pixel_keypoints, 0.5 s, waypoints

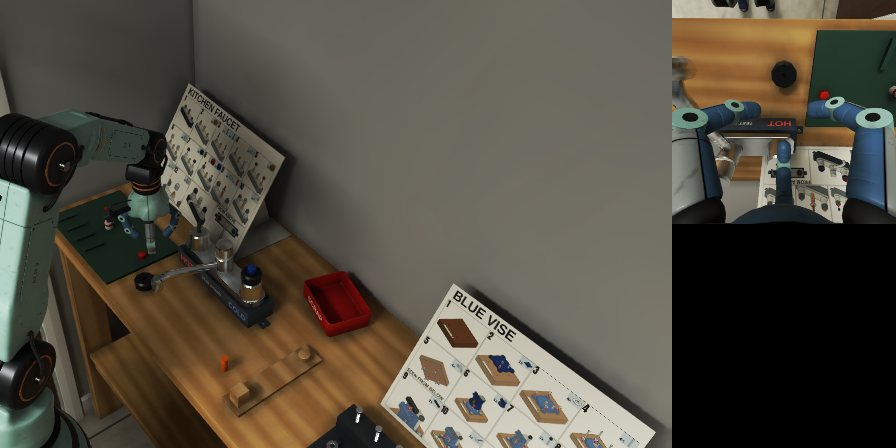R -414 37 1460, -11 77 64, -23 -64 73, 57, tips 0 -37 138, 32 18 138, -31 18 138. Base. Camera 1125, 11 -77 -63

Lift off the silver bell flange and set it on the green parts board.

R352414516355493517353465513t500499500i499500499m500500500 B500500500
